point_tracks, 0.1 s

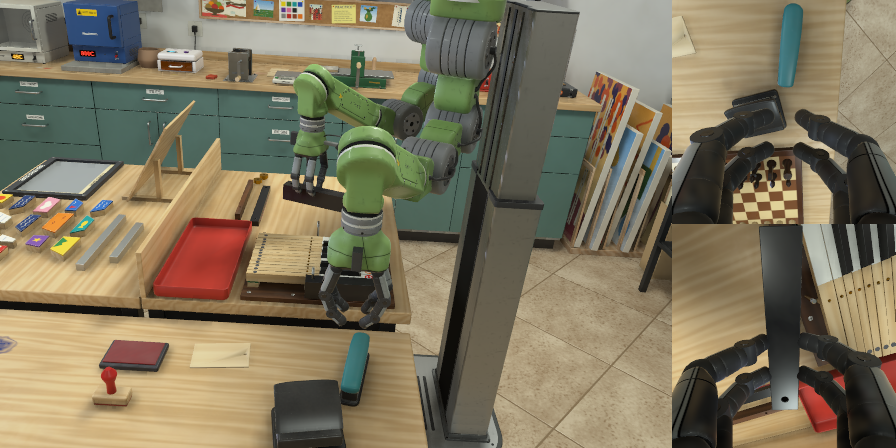R -67 -92 1364, -7 89 45, -36 40 -85, 23, tips 18 -20 145, 18 20 146, -18 19 146, -18 -20 146. L 28 138 860, -5 89 45, 99 10 -8, 18, tips 19 17 147, 18 -17 146, -18 -17 146, -18 17 146. Base. Camera 677, 6 -89 -45
0: (310.5, 139.8, 1.310)
1: (311.6, 183.1, 1.382)
2: (304.7, 189.0, 1.345)
3: (0.018, -0.020, 0.145)
4: (0.018, 0.020, 0.146)
5: (-0.018, 0.019, 0.146)
6: (-0.018, -0.020, 0.146)
10: (358.7, 243.9, 0.806)
11: (365.3, 312.2, 0.859)
12: (341.0, 309.4, 0.862)
13: (0.019, 0.017, 0.147)
14: (0.018, -0.017, 0.146)
15: (-0.018, -0.017, 0.146)
16: (-0.018, 0.017, 0.146)
base: (0.000, 0.000, 0.000)

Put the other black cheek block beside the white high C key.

0: (330.6, 147.6, 1.282)
1: (329.0, 192.4, 1.348)
2: (327.3, 196.9, 1.322)
3: (0.018, 0.006, 0.133)
4: (0.018, -0.018, 0.125)
5: (-0.018, -0.017, 0.126)
6: (-0.018, 0.017, 0.126)
10: (358.8, 243.9, 0.806)
11: (365.4, 312.2, 0.858)
12: (341.1, 309.4, 0.862)
13: (0.019, 0.018, 0.146)
14: (0.018, -0.018, 0.146)
16: (-0.018, 0.018, 0.146)
